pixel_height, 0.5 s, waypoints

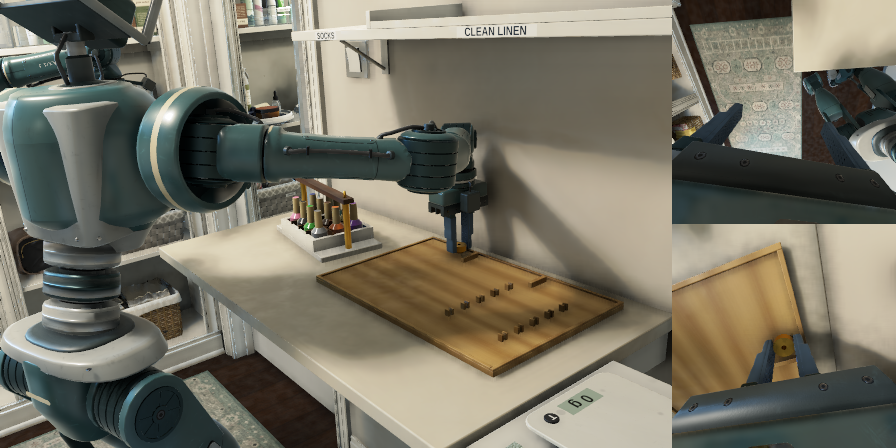R 209 451 1169, 0 100 -1, 86 0 50, 27. L -494 252 1371, 0 100 0, 30 0 -95, 110. Base. Camera 483, -2 32 95, 100 8 0

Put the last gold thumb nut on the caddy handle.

R396191136500468501473 L119149231
